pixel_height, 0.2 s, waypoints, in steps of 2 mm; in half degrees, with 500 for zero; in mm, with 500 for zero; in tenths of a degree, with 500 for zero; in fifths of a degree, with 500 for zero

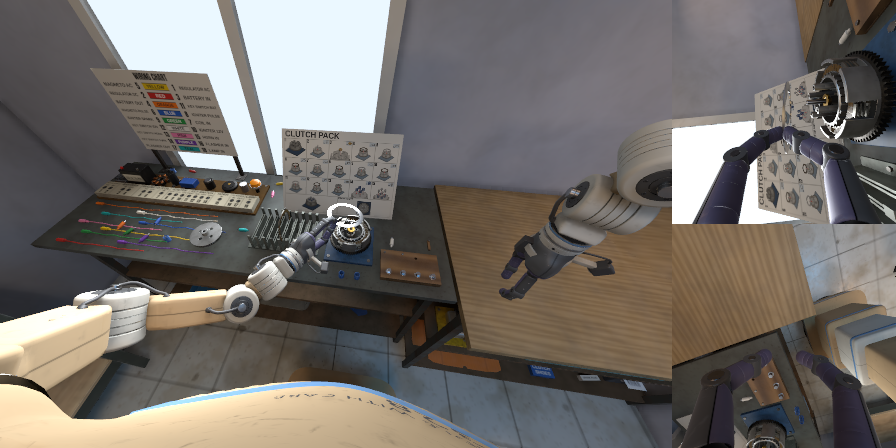R 367 449 219, 0 100 0, -51 0 -86, 27, tips 0 -22 146, 0 22 146. L -7 485 417, 63 5 77, -6 100 -1, 0, tips 0 5 144, 0 -6 146. Base. Head 8 49. Camera 1441, 0 76 65, 100 0 0

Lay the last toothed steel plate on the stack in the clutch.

R506281496500500500501t500501500i500500500 L339230465501498494500t500474482i500540469 B500500500 E499500
